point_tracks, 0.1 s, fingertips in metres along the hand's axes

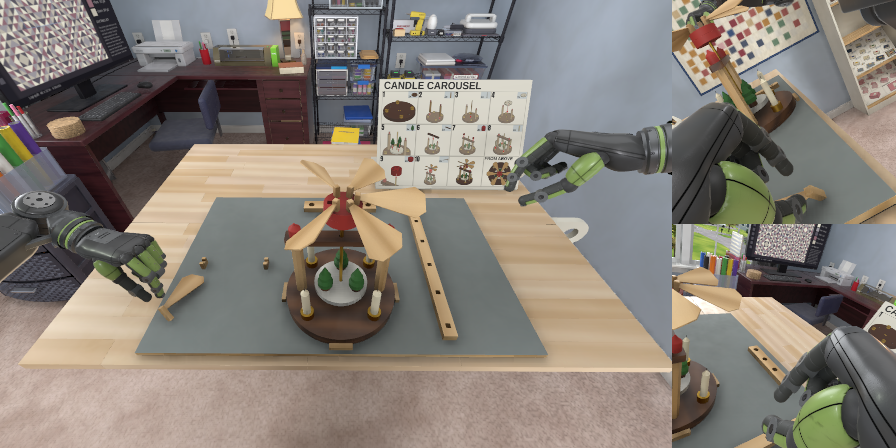R 284 -51 444, -55 63 55, -58 -76 29, 4, tips 15 33 124, 15 61 125, 6 44 74, -10 41 66, -22 39 59. L -327 123 511, 42 83 36, -88 29 37, 9, tips 15 -30 124, 15 -64 126, 7 -44 74, -10 -40 66, -22 -40 59. Base. Head 0 42. Camera 501, 0 -74 -67
0: (601.7, 126.5, 0.378)
1: (525.5, 195.8, 0.440)
2: (513.3, 184.3, 0.447)
3 thumb: (0.015, 0.033, 0.124)
4 index: (0.015, 0.061, 0.125)
5 middle: (0.006, 0.044, 0.074)
6 ring: (-0.010, 0.041, 0.066)
7 little: (-0.022, 0.039, 0.059)
10: (101.6, 237.2, 0.467)
11: (145.0, 293.8, 0.516)
12: (155.6, 290.5, 0.505)
13 thumb: (0.015, -0.030, 0.124)
14 index: (0.015, -0.064, 0.126)
15 middle: (0.007, -0.044, 0.074)
16 ring: (-0.010, -0.040, 0.066)
17 little: (-0.022, -0.040, 0.059)
base: (0.000, 0.000, 0.000)
head: (0.002, 0.730)

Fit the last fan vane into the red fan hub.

0: (603.1, 127.9, 0.379)
1: (527.1, 196.9, 0.442)
2: (514.8, 185.3, 0.449)
4 index: (0.016, 0.061, 0.125)
6 ring: (-0.010, 0.041, 0.065)
7 little: (-0.022, 0.040, 0.058)
10: (102.4, 237.9, 0.468)
11: (144.5, 294.9, 0.517)
12: (155.2, 291.9, 0.506)
13 thumb: (0.015, -0.029, 0.124)
